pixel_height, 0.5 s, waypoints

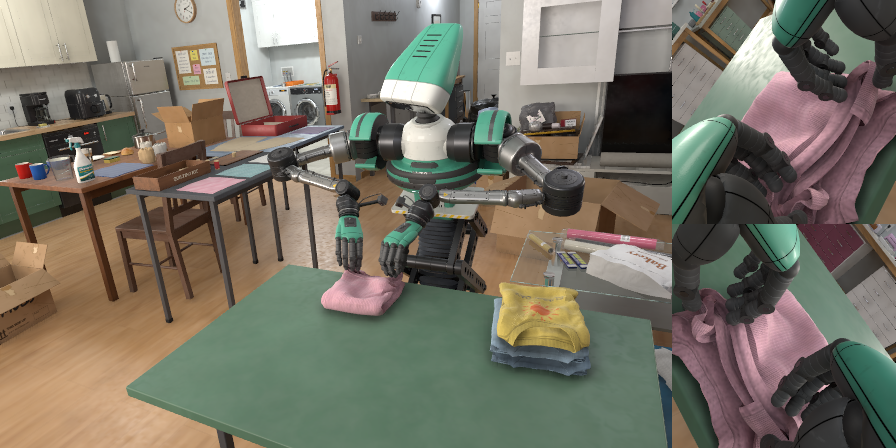R 5 578 1234, -7 99 -15, 4 -15 -99, 24, tips 15 27 124, 21 66 125, 4 66 125, -12 66 122, -28 68 110. L 109 577 1176, -8 99 -15, 84 15 52, 23, tips 15 -28 124, 21 -66 125, 4 -66 125, -13 -66 122, -28 -68 109. Base. Camera 628, -3 34 94, 100 9 0

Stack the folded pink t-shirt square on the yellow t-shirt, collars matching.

R359252068517500492501t500500500i500501500m500500500r500500500l500500500 L399258070516500492501t500501500i500499500m500499500r500500500l500499500 B500500500
